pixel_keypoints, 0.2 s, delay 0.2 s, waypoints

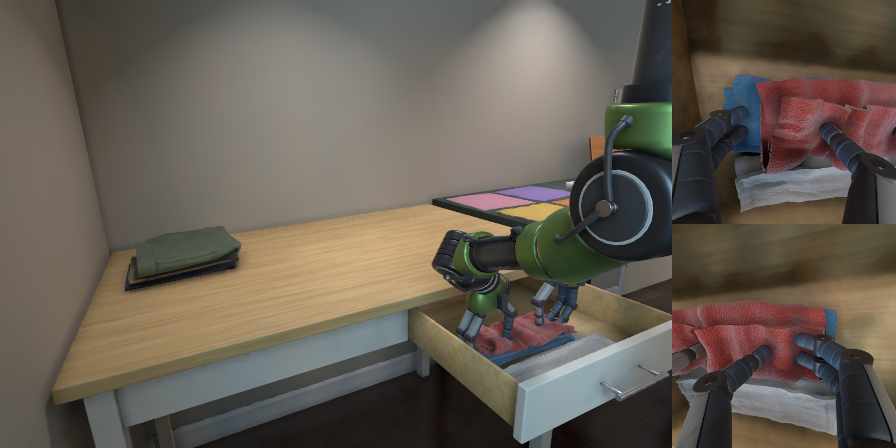R 473 213 842, -20 95 22, 90 9 42, 26, tips 0 -22 145, 12 21 146, -12 21 146. L 318 245 781, 15 92 35, 90 -28 33, 79, tips 0 49 146, 12 -47 147, -12 -47 147. Base. Camera 1184, -5 -96 -26

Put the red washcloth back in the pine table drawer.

R728566503703640500718640504t500500500i500502501m500503501 L650601501667662499633688502t500499500i500501500m500502500 B500500500
